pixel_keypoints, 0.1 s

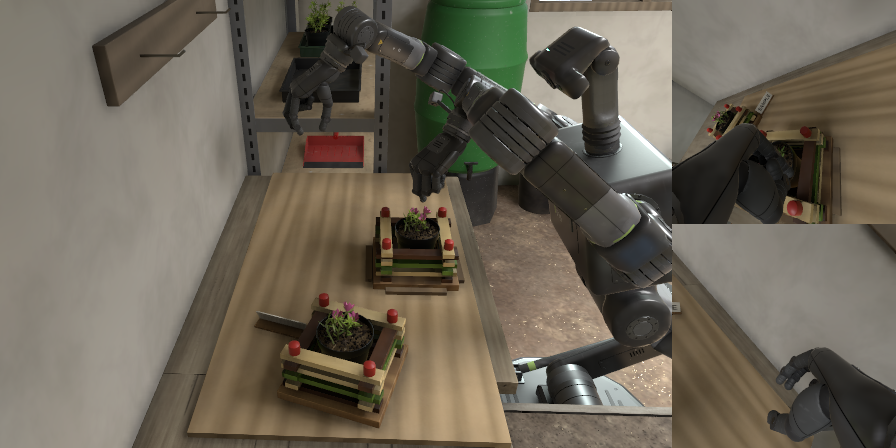R -55 -212 1188, 2 85 53, -97 14 -18, 35, tips 15 22 125, 24 72 126, 6 72 126, -10 40 66, -22 39 59. L 186 -57 1141, 2 84 53, 84 -30 45, 0, tips 21 -45 80, 17 -48 125, 6 -44 74, -10 -40 66, -22 -39 60. Base. Camera 709, -2 -85 -53

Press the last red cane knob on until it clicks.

R471271500t500499500i500500500m500500500r500500500l501500499 L606380499605456499599461498t500500500i500500500m500500500r500500500l500500500 B500500500
